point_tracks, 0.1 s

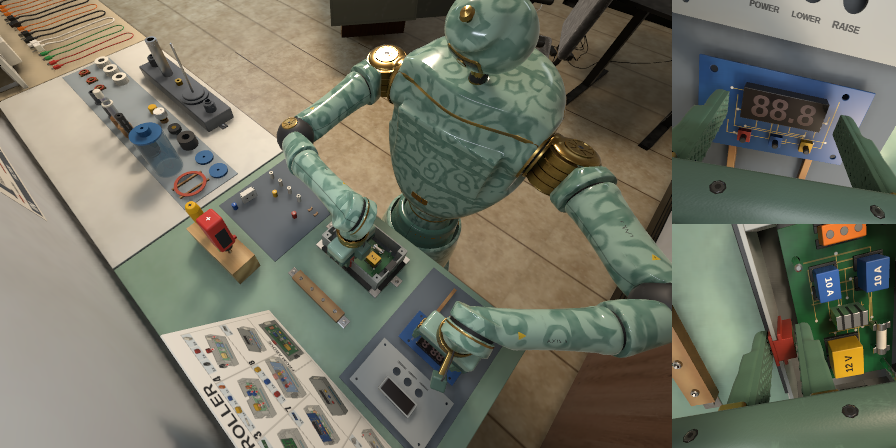R 35 86 763, 0 50 86, 70 -62 36, 20. L 217 274 664, 0 51 86, -71 -60 36, 86. Base. Camera 1616, 0 -51 -86
0: (351.1, 234.7, 0.660)
1: (343.5, 262.4, 0.756)
2: (354.4, 251.9, 0.771)
10: (452.3, 337.8, 0.561)
11: (414.5, 330.5, 0.683)
12: (454.7, 366.6, 0.645)
base: (0.000, 0.000, 0.000)

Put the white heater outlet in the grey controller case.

0: (351.2, 232.3, 0.649)
1: (343.5, 260.6, 0.746)
2: (354.5, 250.0, 0.760)
10: (452.2, 337.8, 0.561)
11: (414.5, 330.4, 0.683)
12: (454.7, 366.6, 0.645)
